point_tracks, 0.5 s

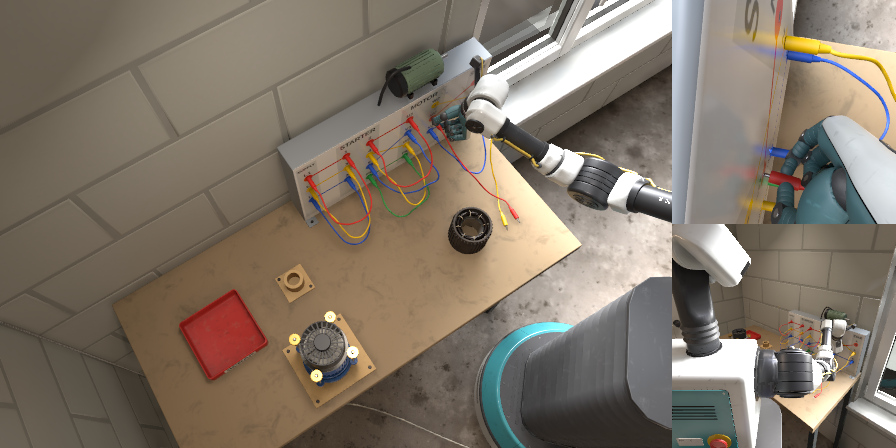R 259 -260 1463, -80 18 57, 60 15 79, 0, tips 15 37 105, 19 57 108, 7 45 63, -10 43 56, -22 42 51. Base. Camera 1418, -5 -39 -92
0: (475.5, 111.3, 1.394)
1: (431.0, 123.9, 1.455)
2: (434.4, 126.0, 1.471)
3: (0.015, 0.037, 0.105)
4: (0.019, 0.057, 0.108)
5: (0.007, 0.045, 0.063)
6: (-0.010, 0.043, 0.056)
7: (-0.022, 0.042, 0.051)
base: (0.000, 0.000, 0.000)

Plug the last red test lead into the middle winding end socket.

0: (472.8, 106.4, 1.397)
1: (428.4, 118.9, 1.458)
2: (431.9, 121.1, 1.473)
3: (0.022, 0.062, 0.086)
4: (0.025, 0.031, 0.086)
